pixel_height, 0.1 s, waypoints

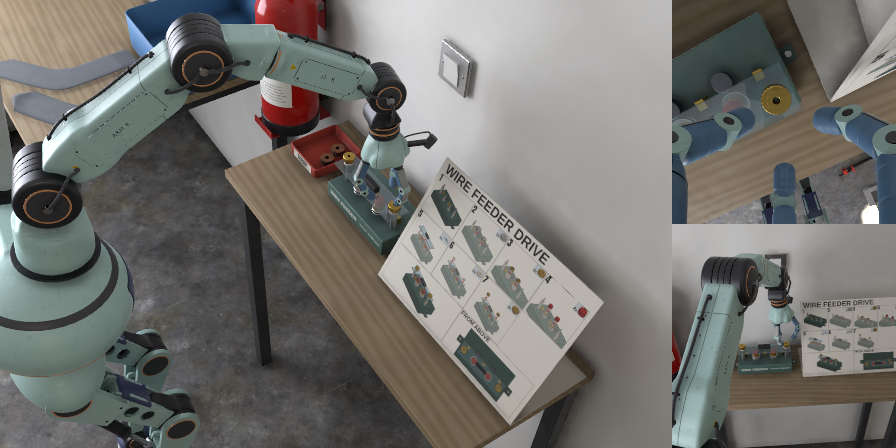R 113 1199 1203, 9 99 -8, -41 -3 -91, 48, tips 0 -32 147, 28 16 147, -28 16 147. Base. Camera 1361, 0 73 68, 100 -1 0

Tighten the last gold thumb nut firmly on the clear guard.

R350184210504465509499i500500500m500500500 B500500500
